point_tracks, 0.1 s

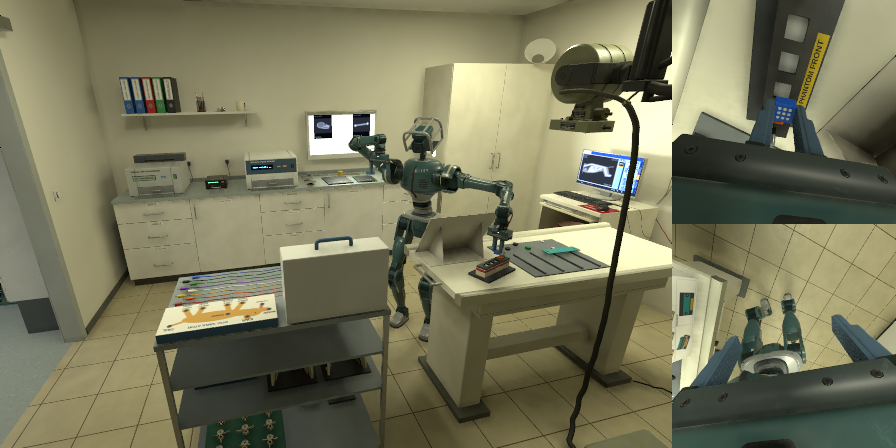R 273 -322 2213, 1 94 34, -77 -20 60, 110. L 835 135 1817, 2 94 34, -56 -27 78, 23. Base. Camera 876, -1 -94 -34
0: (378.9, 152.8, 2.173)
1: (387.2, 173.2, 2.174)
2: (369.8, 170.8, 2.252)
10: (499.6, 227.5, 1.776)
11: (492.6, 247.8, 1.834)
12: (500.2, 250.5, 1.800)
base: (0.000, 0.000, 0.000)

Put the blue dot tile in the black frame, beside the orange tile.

0: (378.9, 152.8, 2.173)
1: (387.3, 173.2, 2.174)
2: (369.8, 170.8, 2.253)
10: (498.7, 231.2, 1.780)
11: (492.5, 251.7, 1.834)
12: (498.7, 254.0, 1.806)
